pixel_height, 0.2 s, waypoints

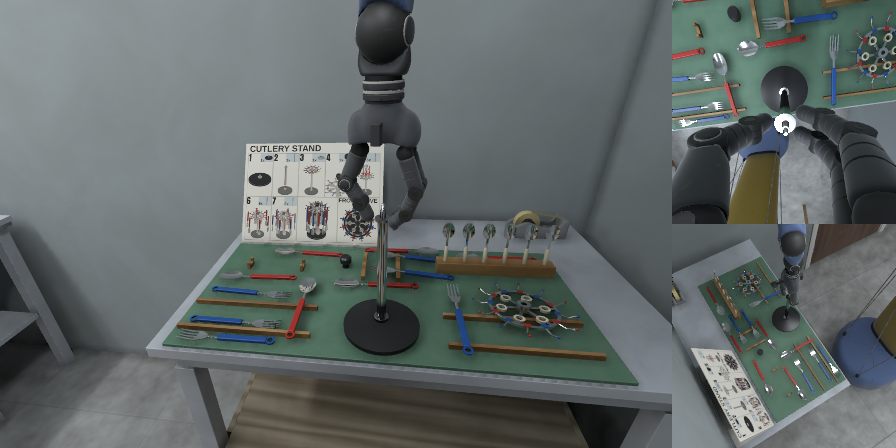R 67 243 528, 0 100 0, 94 0 -34, 27, tips 0 -26 177, 15 24 178, -15 24 178. Base. Camera 504, -2 44 90, 100 5 0

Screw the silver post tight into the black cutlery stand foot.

R381211261500452500501t500500500i500500500m500499500 B500500500
